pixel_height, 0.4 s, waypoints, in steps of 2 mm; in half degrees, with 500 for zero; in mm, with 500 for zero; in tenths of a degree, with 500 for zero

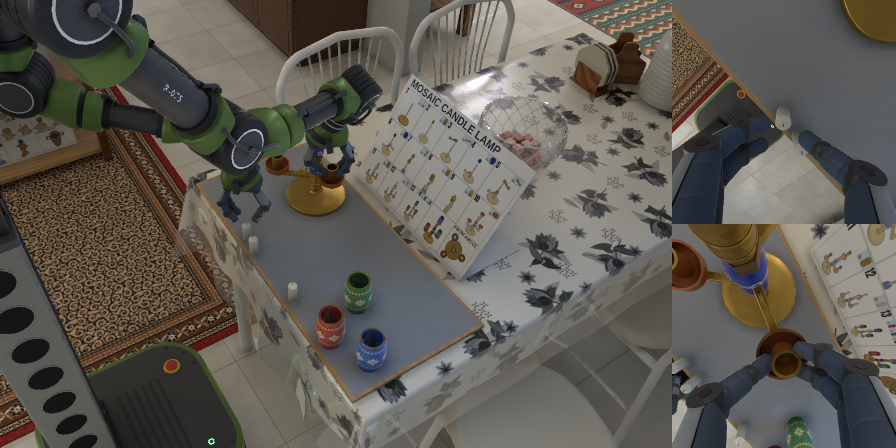R 22 947 1082, 11 98 14, 98 -13 13, 17, tips 0 -18 145, 12 18 146, -12 15 146. L -170 1035 1019, 0 100 0, 98 0 -22, 29, tips 0 23 146, 12 -23 147, -12 -23 147. Base. Camera 1892, 2 72 69, 100 -3 0

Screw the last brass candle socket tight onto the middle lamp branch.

R330167472501619500485t500513495i500489496m500490497 L244214429500500500501t500500500i500500500m500501500 B500500500
